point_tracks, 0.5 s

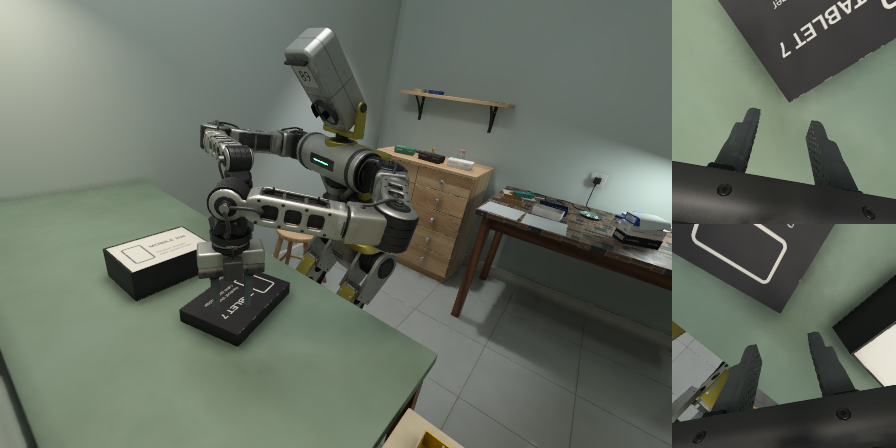R -256 33 850, -11 90 41, -92 6 -38, 44. L -199 148 617, -12 90 41, 93 -5 37, 44. Base. Camera 526, 11 -90 -41
0: (237.3, 192.6, 0.800)
1: (250.4, 234.6, 0.862)
2: (225.1, 236.4, 0.837)
10: (230.1, 245.3, 0.567)
11: (248.6, 297.7, 0.629)
12: (213.5, 302.4, 0.605)
base: (0.000, 0.000, 0.000)

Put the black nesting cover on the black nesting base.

0: (239.5, 215.9, 0.811)
1: (252.2, 255.6, 0.873)
2: (227.4, 258.2, 0.848)
10: (235.2, 271.6, 0.594)
11: (252.4, 319.1, 0.656)
12: (219.1, 325.0, 0.631)
